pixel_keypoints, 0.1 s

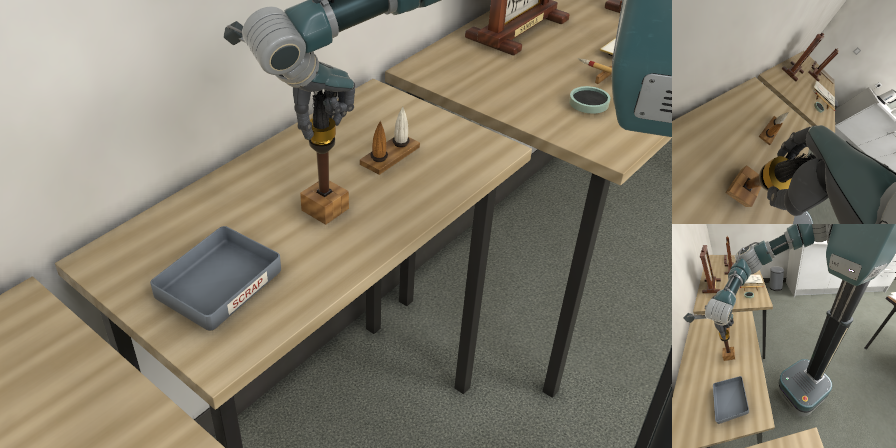R -25 -164 1293, 3 76 65, 64 -51 57, 42, tips 15 18 125, 24 75 126, 6 75 126, -10 40 66, -21 39 60. Base. Camera 892, -3 -76 -65

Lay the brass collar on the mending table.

R481250500476358502490339497t503539487i498483496m499481493r500500497l500500497 B500500500
